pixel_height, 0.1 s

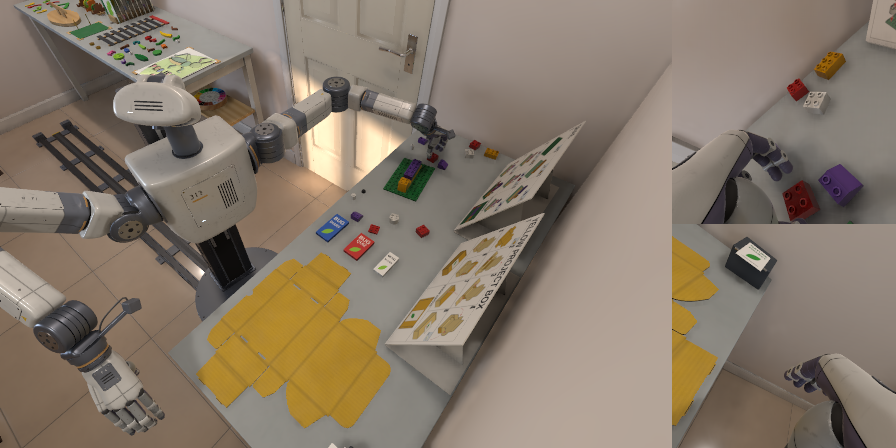R -420 800 190, 0 100 0, 66 0 -75, 96, tips 15 -12 123, 21 106 124, 4 106 125, -13 107 122, -28 104 102. L 358 890 1066, 0 100 0, -71 0 -71, 47, tips 15 -16 124, 24 -78 125, 7 -78 126, -10 -41 66, -21 -39 60. Base. Camera 930, -2 78 63, 100 2 0

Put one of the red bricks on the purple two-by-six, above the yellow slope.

R144393130 L433152033500500500493t500495500i500505500m500506500r500500500l500500500 B500500500
